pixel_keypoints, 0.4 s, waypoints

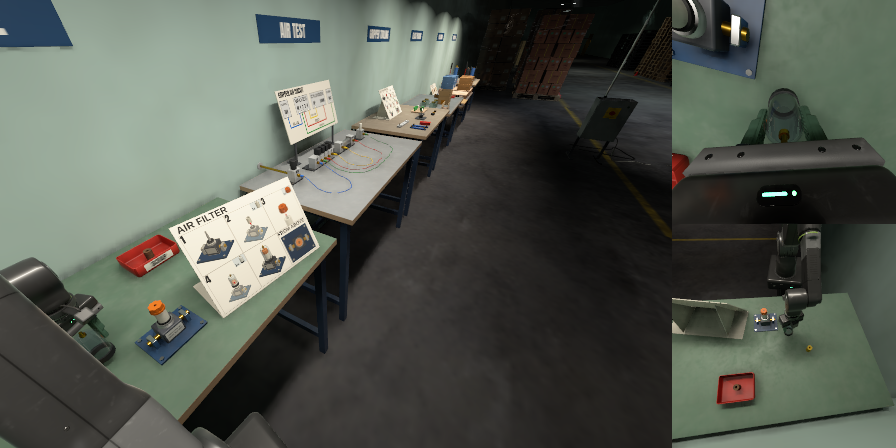R -598 293 628, 0 81 58, -17 58 -80, 46. Base. Camera 677, 0 -81 -58

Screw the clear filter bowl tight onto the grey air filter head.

R213603448252638448242670461 B500500500
